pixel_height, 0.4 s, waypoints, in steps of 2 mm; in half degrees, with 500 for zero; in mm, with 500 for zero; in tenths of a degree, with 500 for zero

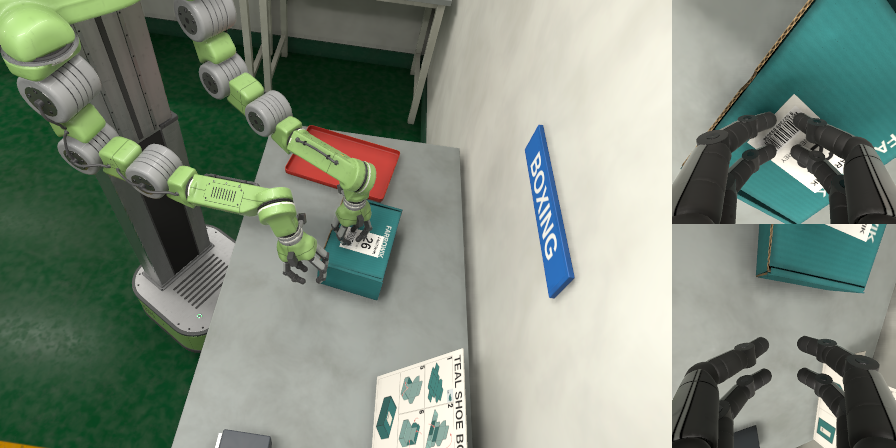R 10 1017 590, 33 94 -10, 93 -34 -10, 27, tips 18 -22 147, 18 21 146, -18 21 147, -18 -21 147. L 120 1092 764, 3 100 -1, 92 -3 40, 15, tips 18 16 147, 18 -15 147, -18 -15 147, -18 15 147. Base. Camera 2014, 6 80 59, 100 -7 0

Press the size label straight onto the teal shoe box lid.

R310272498500500500523t500489500i500512500m500511500r500489500 L353216483500500500536t500517500i500483500m500482500r500519500 B500499500
